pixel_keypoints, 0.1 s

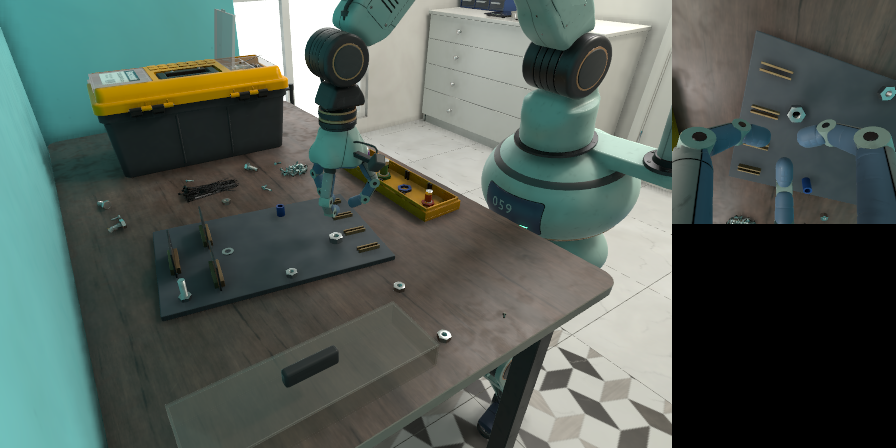R 6 -29 770, 2 84 54, -99 11 -13, 30, tips 0 -23 133, 20 12 132, -20 12 132. Base. Camera 453, -1 -85 -53

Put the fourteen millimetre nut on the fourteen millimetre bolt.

R497396494512490492484493495t500500500i500499500m500500500 B500500500
